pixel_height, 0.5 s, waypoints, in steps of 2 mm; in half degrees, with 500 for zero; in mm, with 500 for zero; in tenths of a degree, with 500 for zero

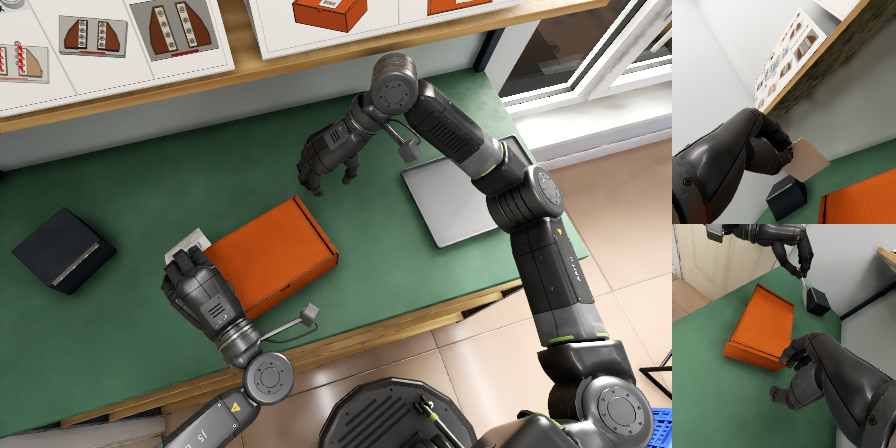R 12 657 359, 2 100 -3, -93 1 -38, 39, tips 15 20 124, 21 74 125, 4 74 125, -13 75 122, -27 77 109. L -209 615 200, -55 50 66, 32 86 -39, 0, tips 15 -40 123, 21 -53 125, 4 -51 125, -12 -49 121, -28 -50 110. Base. Camera 1652, 3 92 39, 100 -3 0

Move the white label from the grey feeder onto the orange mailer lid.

R332183498500500500501t500500500i500500500m500500500r500500500l500500500 L271237509499512499500t501495498i500503499m500502499r499500500l500500500 B500500500
